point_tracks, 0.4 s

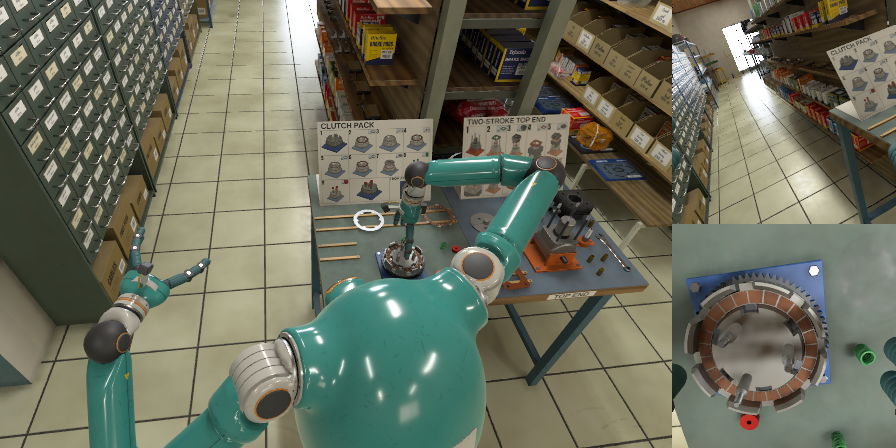R 204 40 1244, -6 73 68, -5 -69 73, 123, tips 0 -71 146, 12 69 147, -12 69 147. L -356 57 888, 17 -63 76, 90 41 14, 126, tips 0 75 145, 12 -74 147, -12 -74 147. Base. Camera 1011, 4 -72 -70
0: (409.4, 206.4, 1.162)
1: (406.3, 253.6, 1.192)
2: (398.4, 220.2, 1.296)
3: (0.000, -0.071, 0.146)
4: (0.012, 0.069, 0.147)
5: (-0.012, 0.069, 0.147)
10: (141.7, 291.0, 0.798)
11: (202.8, 262.5, 0.898)
12: (138.4, 235.5, 0.878)
13: (0.000, 0.075, 0.145)
14: (0.012, -0.074, 0.147)
15: (-0.012, -0.074, 0.147)
base: (0.000, 0.000, 0.000)

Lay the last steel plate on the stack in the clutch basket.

0: (389.7, 185.8, 1.218)
1: (387.6, 230.5, 1.251)
2: (381.8, 201.5, 1.350)
3: (0.000, -0.067, 0.146)
4: (0.012, 0.065, 0.148)
5: (-0.012, 0.065, 0.148)
10: (141.6, 290.7, 0.799)
11: (202.7, 262.3, 0.899)
12: (138.4, 235.3, 0.879)
